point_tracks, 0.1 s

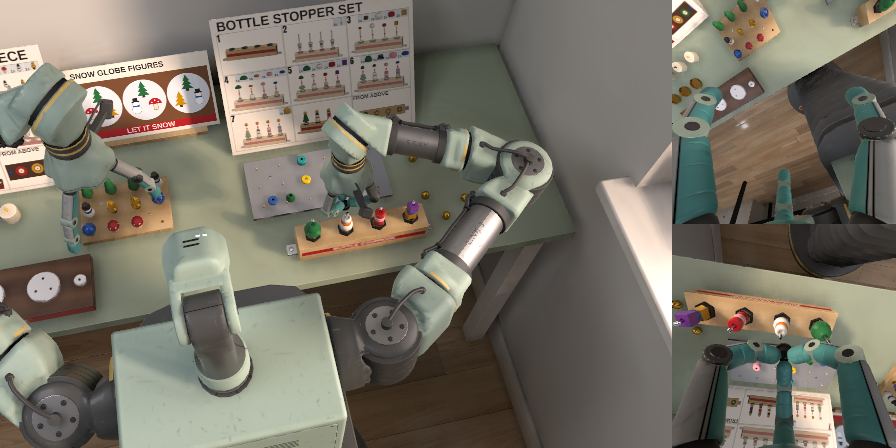R 16 -40 1347, -3 46 89, -99 -16 5, 9, tips 0 -13 133, 11 7 133, -9 6 133. L -360 -37 1073, -3 47 88, 98 -18 13, 142, tips 0 82 147, 71 -41 147, -71 -41 147. Base. Camera 1315, 3 -47 -88
0: (346.4, 168.4, 1.241)
1: (350.7, 203.1, 1.346)
2: (336.0, 200.7, 1.348)
3: (0.000, -0.013, 0.133)
4: (0.011, 0.007, 0.133)
5: (-0.009, 0.006, 0.133)
10: (75.2, 154.4, 0.968)
11: (152.0, 189.3, 1.084)
12: (43.5, 207.8, 1.063)
13: (0.000, 0.082, 0.147)
14: (0.071, -0.041, 0.147)
15: (-0.071, -0.041, 0.147)
base: (0.000, 0.000, 0.000)

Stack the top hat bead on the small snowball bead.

0: (349.7, 170.0, 1.235)
1: (351.9, 204.6, 1.341)
2: (341.5, 203.0, 1.342)
3: (0.000, -0.007, 0.129)
4: (0.003, 0.001, 0.127)
5: (-0.003, 0.002, 0.128)
10: (75.0, 154.3, 0.968)
11: (151.9, 189.2, 1.084)
12: (43.4, 207.7, 1.063)
